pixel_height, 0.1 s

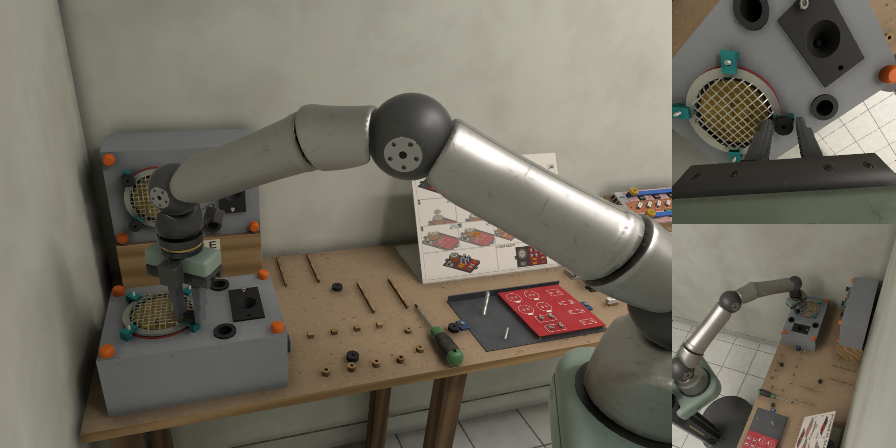R -226 515 681, 0 100 1, 95 0 -32, 30. Base. Camera 670, 2 45 89, 100 -4 0

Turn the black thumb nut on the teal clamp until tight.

R189311155500448500500 B500500500
